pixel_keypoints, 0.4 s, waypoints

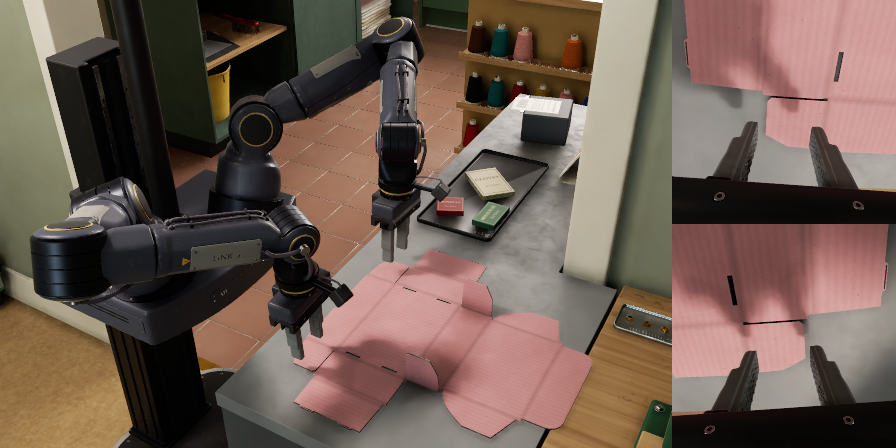R -48 193 1252, 8 80 60, -54 54 -65, 45. L 114 48 1461, 1 87 49, -54 42 -73, 45. Base. Camera 888, -4 -84 -55

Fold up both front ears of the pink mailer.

R462606508481667508459704508 L559467507549560507566536507 B500500500
